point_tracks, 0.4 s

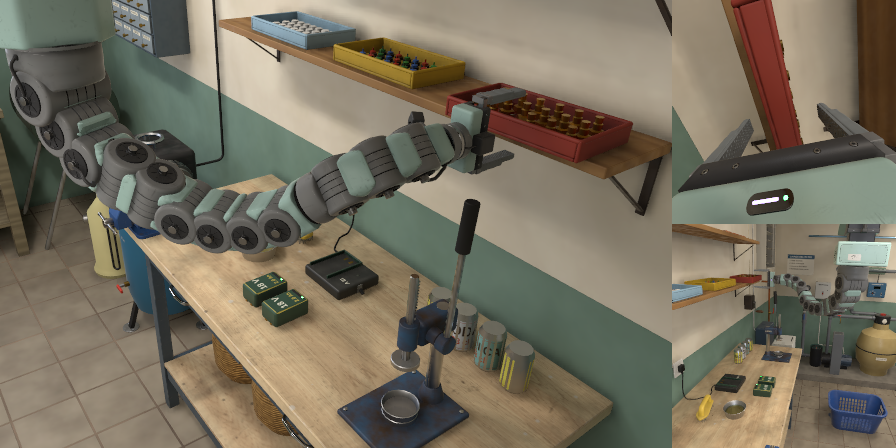R 323 -183 1139, 79 -27 55, 4 -87 -49, 110. Base. Camera 1906, 3 -87 -49
0: (466.2, 136.6, 1.073)
1: (503.9, 156.4, 1.170)
2: (516.1, 89.5, 1.107)
base: (0.000, 0.000, 0.000)

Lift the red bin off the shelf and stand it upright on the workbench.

0: (465.9, 136.8, 1.074)
1: (505.5, 146.8, 1.161)
2: (513.9, 100.5, 1.117)
